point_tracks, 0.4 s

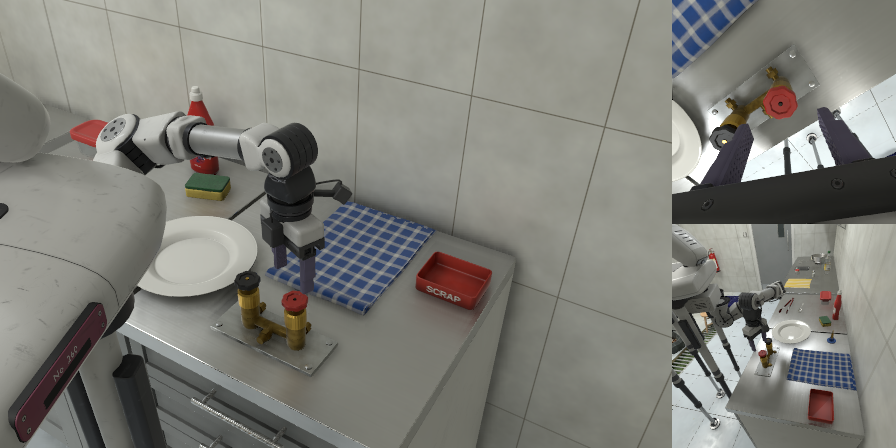R -69 79 1045, -1 82 58, 59 47 -66, 67. Base. Camera 841, 1 -82 -57
0: (290.0, 210.1, 0.976)
1: (277.9, 258.1, 1.073)
2: (307.7, 286.0, 1.016)
base: (0.000, 0.000, 0.000)

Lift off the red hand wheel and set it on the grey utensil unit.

0: (290.8, 218.1, 0.987)
1: (279.5, 266.0, 1.083)
2: (307.0, 292.0, 1.029)
